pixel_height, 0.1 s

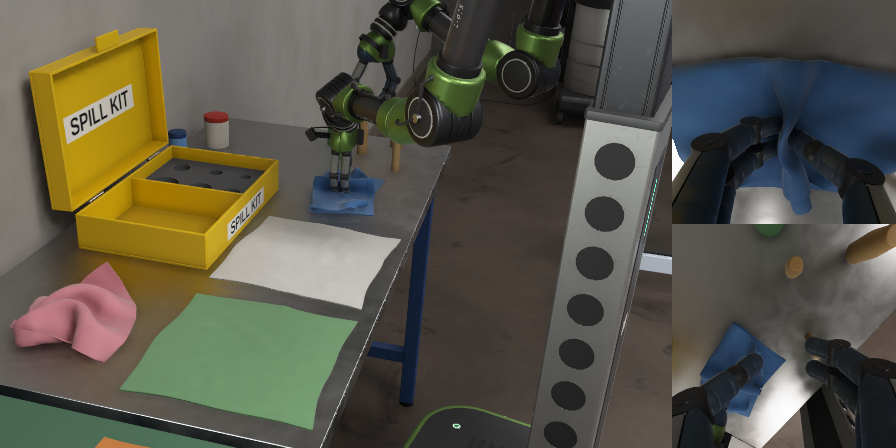R 108 540 1835, 0 100 0, 91 0 41, 37, tips 0 -27 145, 12 27 147, -12 27 146. L 41 692 1659, 0 100 0, 22 0 98, 1, tips 0 11 144, 12 -8 145, -12 -6 146. Base. Camera 713, 2 43 90, 100 -4 0

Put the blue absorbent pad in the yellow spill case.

R372096173500500500501t500500500i500500499m500500500 L341177040500500500499t500478488i500516492m500519490
